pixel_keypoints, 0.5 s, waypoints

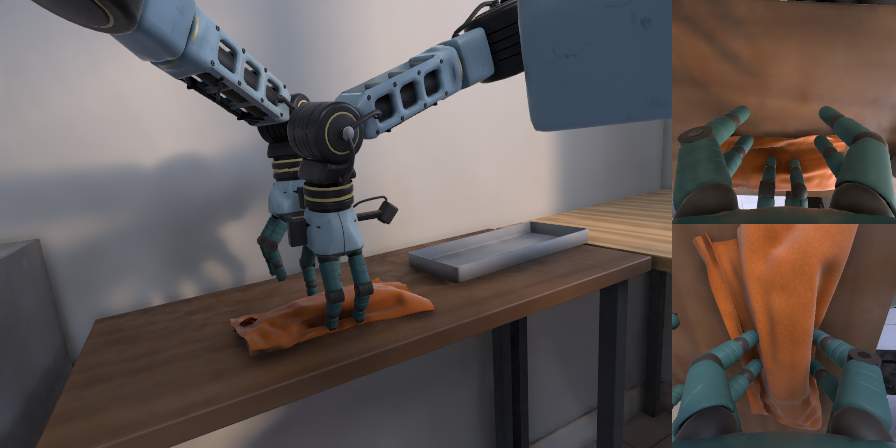R -1 104 502, 5 94 32, 38 28 -88, 49, tips 19 -32 131, 19 33 131, -19 33 131, -19 -33 131. L -50 62 599, 10 98 19, 90 -17 41, 72, tips 19 44 131, 19 -44 131, -19 -44 131, -19 44 131. Base. Camera 216, -11 -98 -18

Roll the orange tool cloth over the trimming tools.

R493487500490599496507634504t500500500i500500499m500500500r500500500 L466474461504580460447603452t500500500i500500500m500500499r500500500 B500500500
